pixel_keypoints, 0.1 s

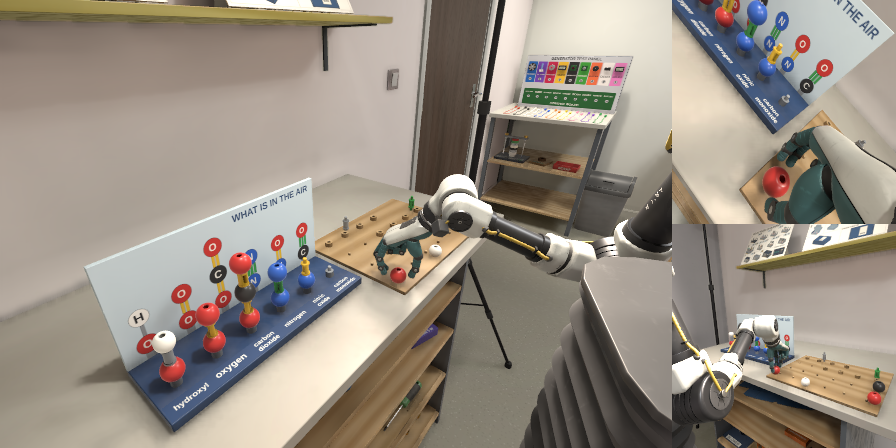R 144 108 826, 2 89 46, -93 -15 33, 47, tips 15 16 124, 24 78 125, 6 78 125, -10 40 66, -22 39 59. Base. Camera 520, -2 -89 -46

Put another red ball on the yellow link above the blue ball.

R564503503t500500500i500500500m500500500r500500500l501500500 B500500500
